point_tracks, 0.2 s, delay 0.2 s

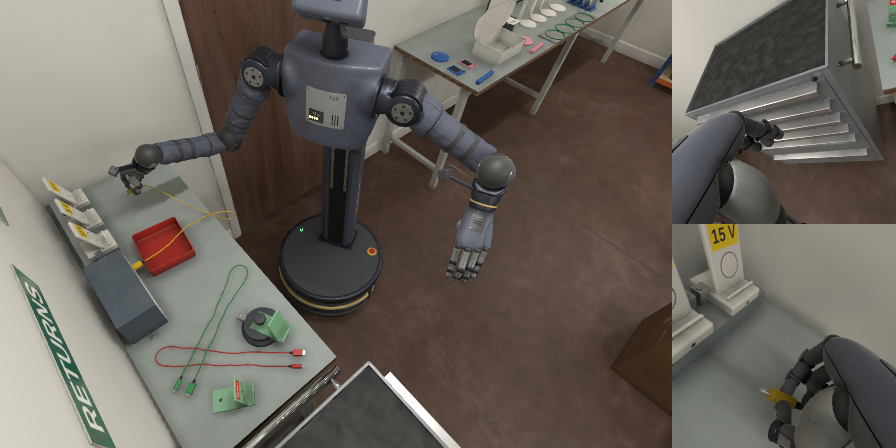R -702 -110 1329, -19 74 64, -78 -51 36, 0, tips 18 37 106, 18 56 109, 6 45 63, -10 44 55, -22 42 50. L 293 76 942, -4 61 79, 33 -74 58, 96, tips 15 12 123, 21 -106 124, 4 -106 125, -13 -107 122, -28 -104 102. Base. Camera 1107, 4 -61 -79
0: (126.4, 161.8, 1.252)
1: (133.6, 192.6, 1.325)
2: (130.2, 189.8, 1.332)
3: (0.018, 0.037, 0.106)
4: (0.018, 0.056, 0.109)
5: (0.006, 0.045, 0.063)
6: (-0.010, 0.044, 0.055)
7: (-0.022, 0.042, 0.050)
10: (469.9, 224.7, 0.847)
11: (457.9, 236.1, 0.976)
12: (450.7, 273.5, 0.908)
13: (0.015, 0.012, 0.123)
14: (0.021, -0.106, 0.124)
15: (0.004, -0.106, 0.125)
16: (-0.013, -0.107, 0.122)
17: (-0.028, -0.104, 0.102)
base: (0.000, 0.000, 0.000)

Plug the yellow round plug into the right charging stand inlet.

0: (115.0, 157.6, 1.306)
1: (122.7, 186.1, 1.385)
2: (120.5, 182.9, 1.394)
3: (0.023, 0.066, 0.082)
4: (0.026, 0.026, 0.082)
6: (-0.011, 0.044, 0.055)
10: (469.8, 224.7, 0.847)
11: (457.8, 236.1, 0.976)
12: (450.7, 273.6, 0.909)
